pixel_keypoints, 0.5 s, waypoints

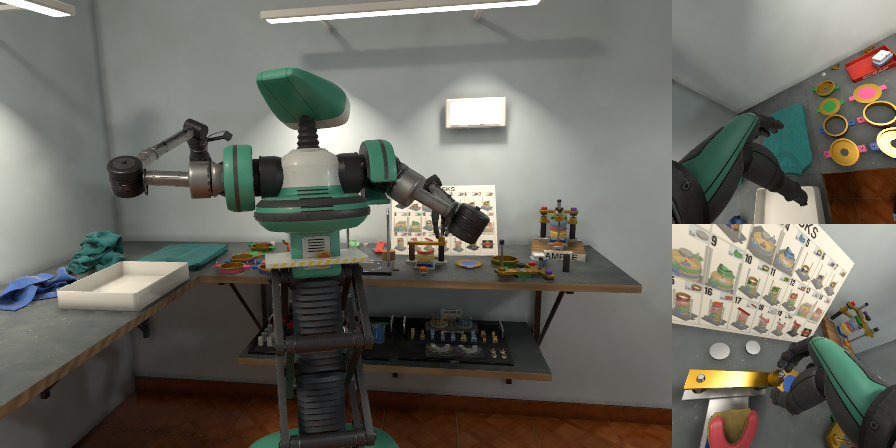R 389 36 1892, 2 98 20, 66 -16 73, 33, tips 15 23 124, 24 71 125, 6 71 125, -10 40 66, -21 39 59. L -458 -141 1816, 2 98 18, 16 18 -97, 96, tips 15 12 123, 21 -106 124, 4 -106 125, -13 -107 122, -28 -104 102. Base. Camera 523, -3 -98 -19

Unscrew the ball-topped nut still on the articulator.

R604468503596515513610515491t500500500i500500500m500499500r500500500l501500500 L369389500 B500500500
